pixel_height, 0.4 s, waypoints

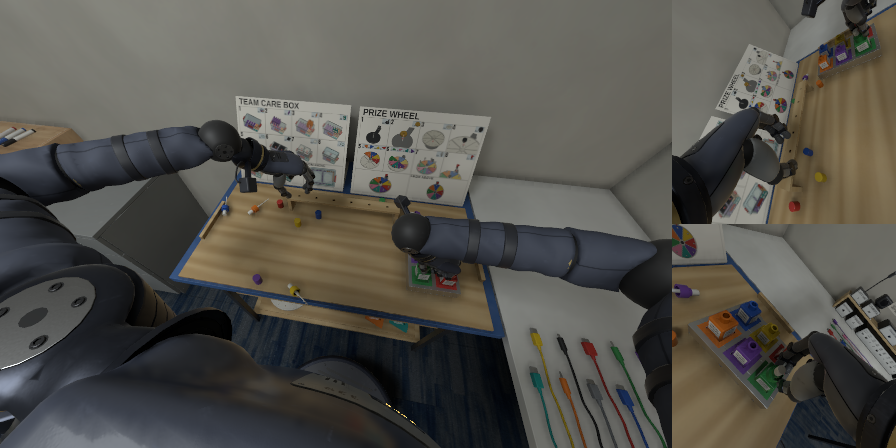R 240 528 263, 0 100 0, 99 0 13, 12, tips 8 34 124, 24 62 126, 6 60 125, -10 40 65, -21 39 58. L -103 420 432, 5 99 15, -91 11 -39, 33, tips 15 -23 124, 24 -71 125, 7 -71 125, -10 -40 66, -21 -39 60. Base. Head 23 53. Camera 625, 0 79 61, 100 0 0

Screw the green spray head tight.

R427266095499500500497t507502501i499498499m500500500r500500500l501500499 L293203194486518507501t500500500m500500500r499500500l500500500
